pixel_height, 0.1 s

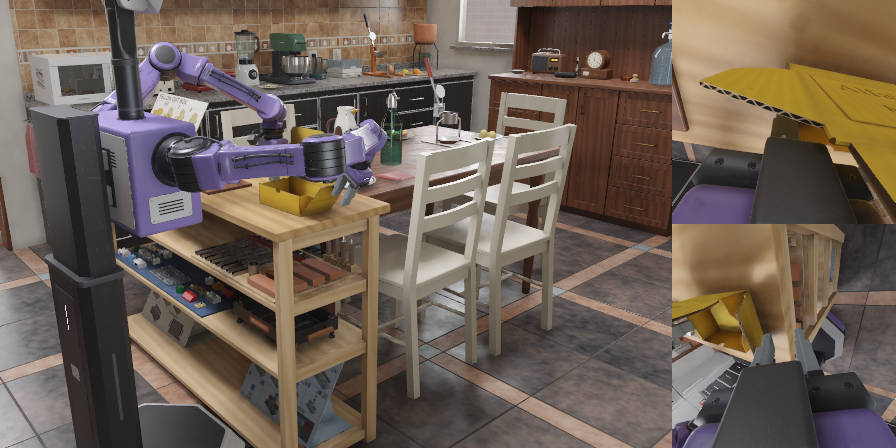R 12 494 1727, -34 86 37, 59 50 -63, 31. L -195 493 1952, 0 100 1, 68 0 -74, 0. Base. Camera 571, 0 32 95, 100 1 0

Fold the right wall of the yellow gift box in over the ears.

R335193077505500505516 L274180064499500501500 B500500500
